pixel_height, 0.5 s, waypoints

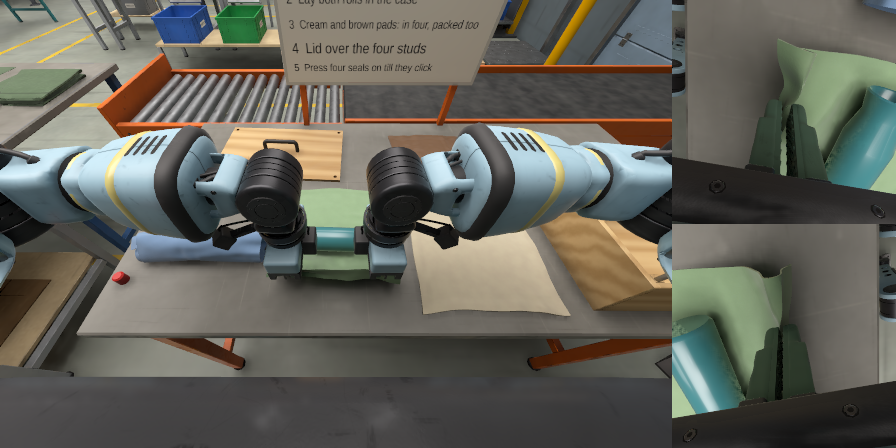R 74 410 203, 1 100 -2, 0 -2 -100, 2. L -75 411 205, 1 100 -1, 0 1 100, 6. Base. Head 0 53. Camera 478, 0 80 60, 100 0 0

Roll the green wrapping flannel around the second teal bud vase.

R374245096487500500501 L295245094487500500499 B500500500
